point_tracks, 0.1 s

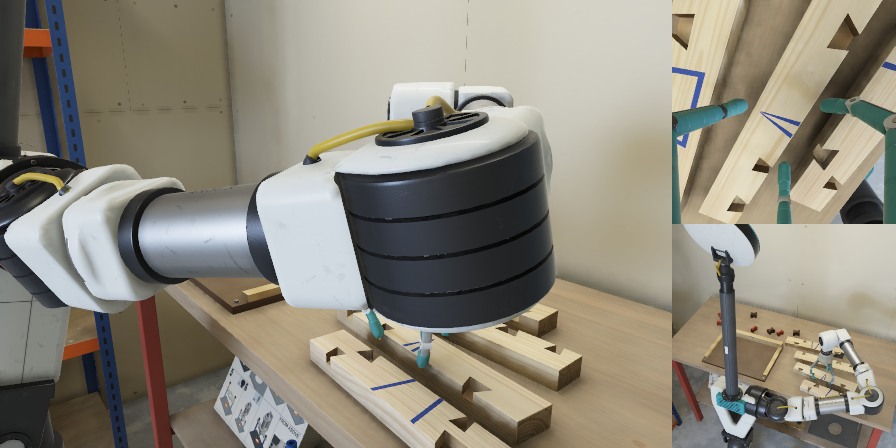R 106 153 676, 2 97 25, -86 15 -49, 91, tips 0 -52 199, 45 26 199, -45 26 199. Base. Camera 1215, -2 -97 -26
0: (416.5, 251.6, 0.646)
1: (445.8, 326.9, 0.704)
2: (380.6, 348.4, 0.649)
3: (0.000, -0.052, 0.199)
4: (0.045, 0.026, 0.199)
5: (-0.045, 0.026, 0.199)
base: (0.000, 0.000, 0.000)

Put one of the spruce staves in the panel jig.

0: (416.3, 264.0, 0.650)
1: (445.6, 337.6, 0.708)
2: (380.6, 360.1, 0.653)
3: (0.000, -0.053, 0.199)
